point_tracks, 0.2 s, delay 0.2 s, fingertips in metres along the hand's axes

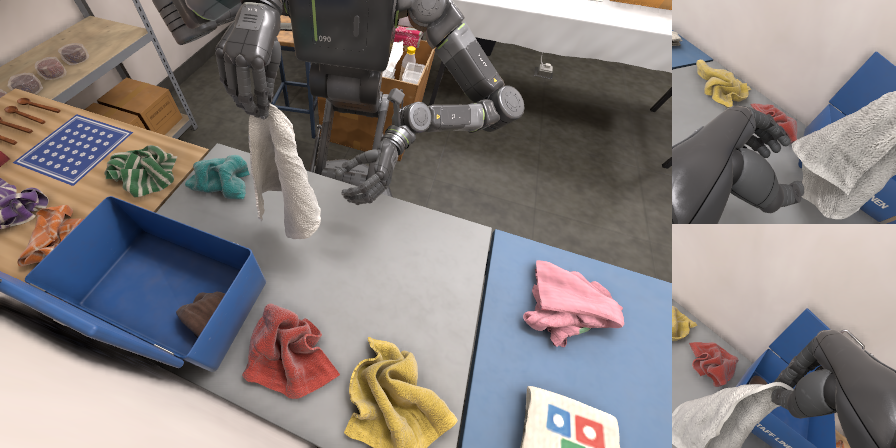R -116 -185 503, -6 74 67, -24 64 -73, 0, tips 13 37 125, 17 51 126, 4 51 125, -12 47 122, -28 49 109. L 19 -94 703, -91 38 17, -24 -81 53, 45, tips 15 -17 124, 21 -77 125, 4 -77 125, -12 -77 122, -28 -80 109. Base. Camera 1514, 0 -54 -84
0: (254.6, 20.3, 0.422)
1: (265.4, 105.6, 0.510)
2: (260.3, 110.3, 0.496)
3 thumb: (0.013, 0.037, 0.125)
4 index: (0.017, 0.051, 0.126)
5 middle: (0.004, 0.051, 0.125)
6 ring: (-0.012, 0.047, 0.122)
7 little: (-0.028, 0.049, 0.109)
10: (394.1, 159.4, 0.683)
11: (340.1, 170.7, 0.720)
12: (347.4, 192.4, 0.685)
13 thumb: (0.015, -0.017, 0.124)
14 index: (0.021, -0.077, 0.125)
15 middle: (0.004, -0.077, 0.125)
16 ring: (-0.012, -0.077, 0.122)
17 little: (-0.028, -0.080, 0.109)
base: (0.000, 0.000, 0.000)

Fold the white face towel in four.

0: (254.6, 20.2, 0.422)
1: (265.4, 105.5, 0.510)
2: (260.3, 110.2, 0.496)
3 thumb: (0.017, 0.063, 0.115)
4 index: (0.019, 0.037, 0.120)
5 middle: (0.005, 0.045, 0.122)
6 ring: (-0.012, 0.048, 0.122)
10: (394.2, 159.3, 0.683)
11: (340.1, 170.6, 0.720)
12: (347.5, 192.3, 0.685)
14 index: (0.021, -0.077, 0.126)
17 little: (-0.028, -0.079, 0.109)
